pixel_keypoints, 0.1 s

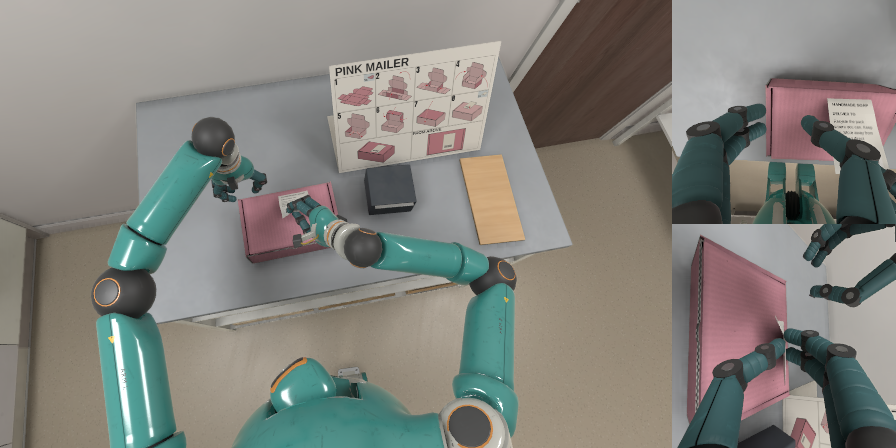R -92 -28 883, -61 -31 73, -15 -86 -49, 0, tips 0 -6 145, 12 8 146, -12 7 146. L -217 -77 892, -1 32 95, 98 -20 7, 37, tips 0 27 145, 12 -27 146, -12 -27 147. Base. Camera 1852, 1 -31 -95

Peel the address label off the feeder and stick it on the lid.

R491510507463496511460481509t500506497i500495498m500495498 L394415500420446500393453500t500500500i500500500m500500500 B500500500
